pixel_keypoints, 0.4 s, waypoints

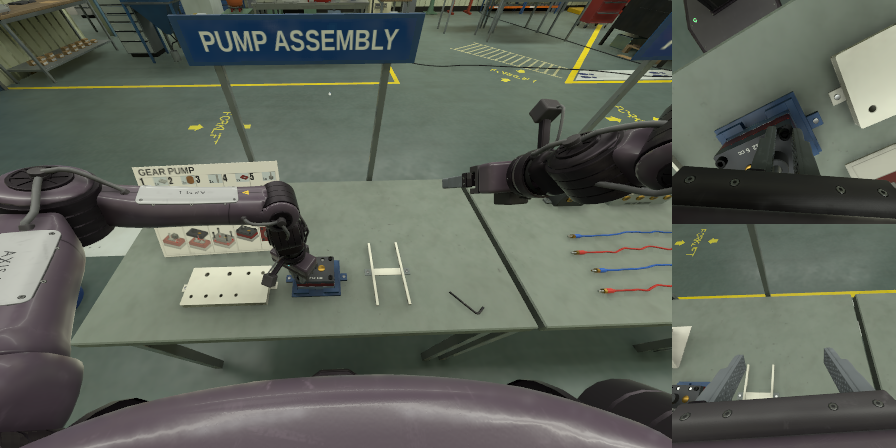R 280 -88 464, -8 -11 99, 99 -9 7, 92. L -105 149 636, 0 63 78, -86 -39 32, 18. Base. Camera 675, 0 -62 -78

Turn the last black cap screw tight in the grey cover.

R686426499608438500658432499 L456544499456574495469579505 B500500500
